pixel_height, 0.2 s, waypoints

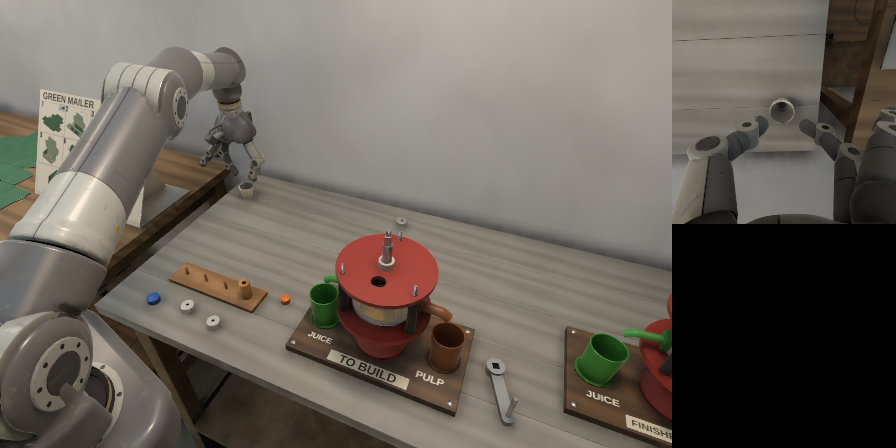R -277 569 980, 0 100 0, -87 0 50, 42, tips 0 -34 176, 30 123 159, 0 31 178, -30 123 158. Base. Camera 658, -2 61 79, 100 3 0

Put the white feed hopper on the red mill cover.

R242175074t500500500i500503497m500500500r500502499 B500500500
